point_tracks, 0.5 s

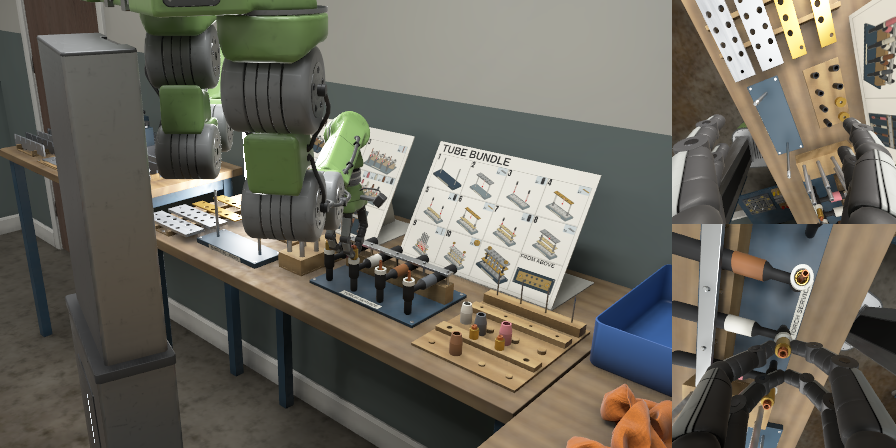R 23 53 1473, 1 94 35, -47 31 -82, 11, tips 18 -14 146, 18 13 146, -18 6 144, -18 -5 144. L -256 -158 1717, 0 93 36, 92 -14 37, 126, tips 18 74 147, 18 -74 147, -18 -74 147, -18 74 147. Base. Camera 1529, 0 -93 -35
0: (345.8, 194.6, 1.430)
1: (349.1, 244.9, 1.486)
2: (342.5, 249.9, 1.460)
3: (0.018, -0.014, 0.146)
4: (0.018, 0.013, 0.146)
5: (-0.018, 0.006, 0.144)
6: (-0.018, -0.005, 0.144)
10: (230.8, 112.8, 1.674)
11: (261.3, 157.0, 1.744)
12: (204.8, 163.3, 1.690)
13: (0.018, 0.074, 0.147)
14: (0.018, -0.074, 0.147)
15: (-0.018, -0.074, 0.147)
16: (-0.018, 0.074, 0.147)
base: (0.000, 0.000, 0.000)

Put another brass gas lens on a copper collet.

0: (353.8, 193.8, 1.438)
1: (358.1, 246.5, 1.479)
2: (349.0, 246.1, 1.482)
3: (0.018, 0.002, 0.139)
4: (0.018, -0.009, 0.136)
5: (-0.018, -0.009, 0.137)
6: (-0.018, 0.009, 0.136)
10: (230.8, 112.7, 1.674)
11: (261.3, 156.9, 1.743)
12: (204.8, 163.2, 1.690)
